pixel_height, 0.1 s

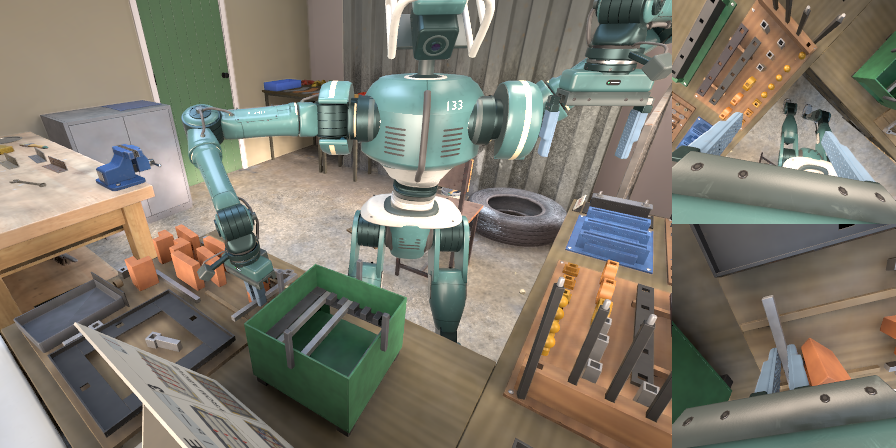R -185 529 633, 8 99 11, -79 0 62, 11. L 406 179 579, 0 100 0, -99 0 14, 110. Base. Camera 574, -1 48 88, 100 2 0

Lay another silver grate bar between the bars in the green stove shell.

R255281089500500500489 L582148395 B500500500
